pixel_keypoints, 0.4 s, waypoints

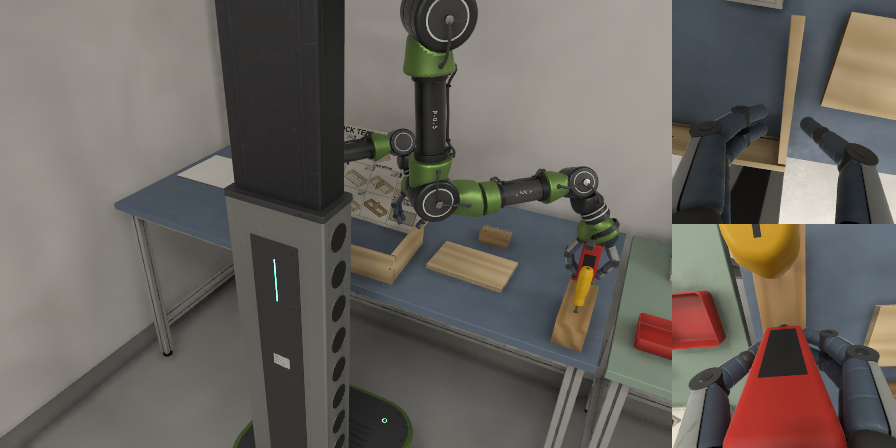R 617 114 1320, 2 86 50, -87 -24 44, 35, tips 0 -26 144, 12 27 146, -12 26 146. L 214 -10 1547, -9 84 54, 87 33 -37, 36, tips 0 27 145, 12 -26 146, -12 -26 146. Base. Camera 905, -1 -86 -50

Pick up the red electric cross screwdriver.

R761491490759558493741552488t500539478i500465485m500467486 L580439500581497501565490499t500501500i500500500m500500500 B500500500
